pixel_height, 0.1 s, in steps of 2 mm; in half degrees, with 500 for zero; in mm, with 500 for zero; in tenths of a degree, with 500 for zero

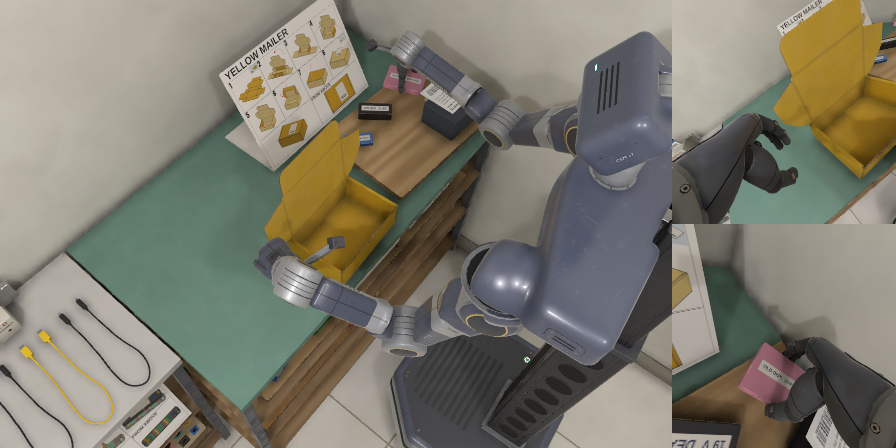R 197 1175 1227, 0 100 0, 30 0 95, 75, tips 15 5 125, 23 94 126, 6 94 126, -10 41 57, -22 42 51. L -99 1076 567, 12 98 17, 62 6 -78, 36, tips 15 -21 124, 23 -72 125, 6 -72 125, -10 -40 66, -22 -40 59. Base. Camera 2039, 0 85 53, 100 0 0

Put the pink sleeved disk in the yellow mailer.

R403072446500491500485t501525498i499485501m500488499r499501499l500500500 L289266481500500500500t500499500i500501500m500501500r500500500l500500500 B500500500
